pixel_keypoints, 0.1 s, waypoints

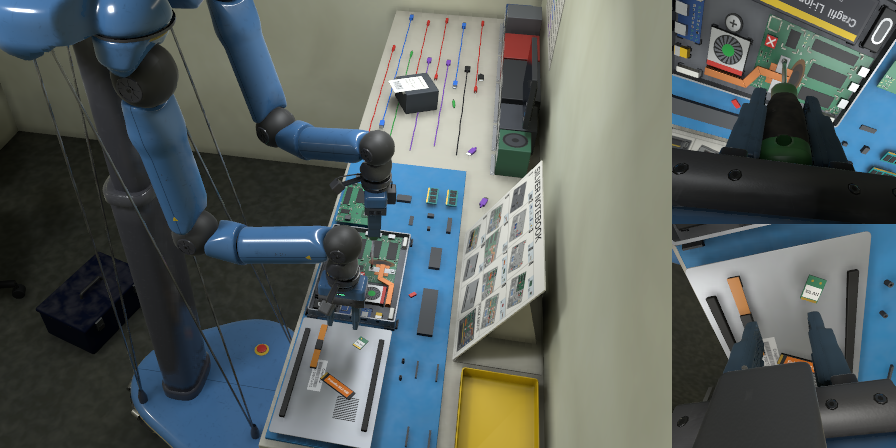R 16 204 1485, 1 74 67, 98 13 -16, 44. L 89 4 1620, 1 74 67, 2 -67 74, 33. Base. Camera 1259, -1 -74 -67

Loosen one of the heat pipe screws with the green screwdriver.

R506584500 L538442502531494497543508506 B500500500
